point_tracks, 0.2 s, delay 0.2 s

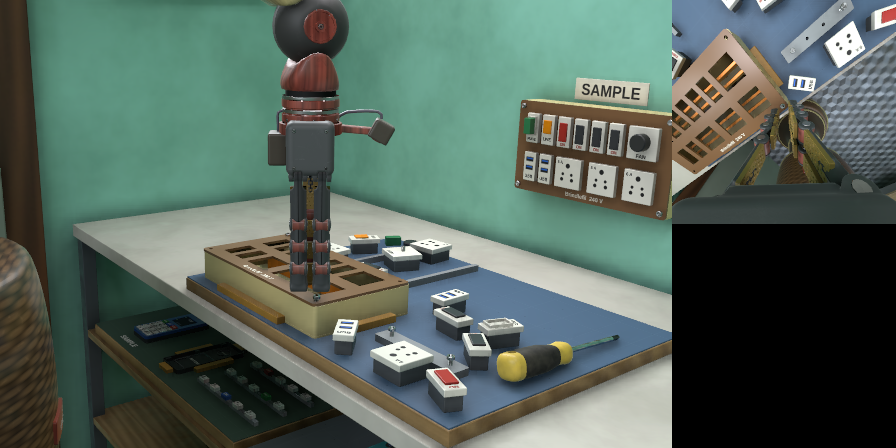R -30 55 904, -1 97 25, 2 25 -97, 15. Camera 380, 2 -97 -25
0: (309.5, 169.1, 0.873)
1: (309.3, 265.8, 0.921)
2: (309.0, 275.2, 0.887)

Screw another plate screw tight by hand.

0: (310.5, 178.5, 0.877)
1: (310.2, 274.3, 0.925)
2: (309.9, 284.0, 0.891)
